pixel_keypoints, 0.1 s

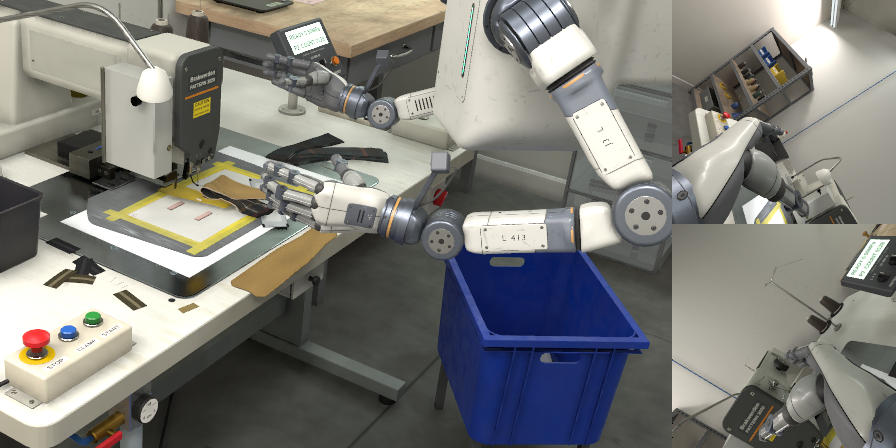R -112 -295 1854, -93 -9 -36, -27 -50 82, 96, tips 15 -12 123, 21 106 124, 4 106 125, -13 107 122, -28 104 102. L -44 -82 1366, -58 -52 63, 79 -16 59, 96, tips 15 12 123, 21 -106 124, 4 -106 125, -13 -107 122, -28 -104 102. Camera 813, 9 -89 -44

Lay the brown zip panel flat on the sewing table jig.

R499284500 L520479497502407497436423497
